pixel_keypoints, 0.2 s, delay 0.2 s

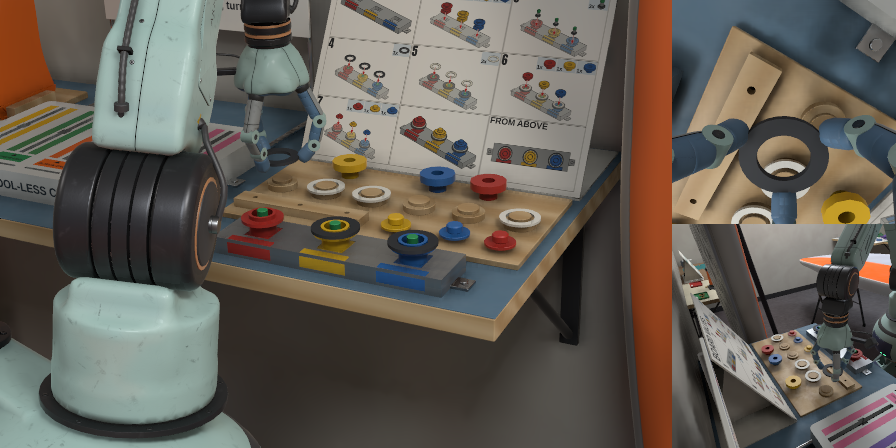R -78 -93 1477, 4 91 41, 47 -38 79, 52, tips 0 -34 146, 29 17 146, -30 18 146. Camera 1431, -4 -91 -41

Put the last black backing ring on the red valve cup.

R423289438418439442442416436t500507498i489494497m511494497
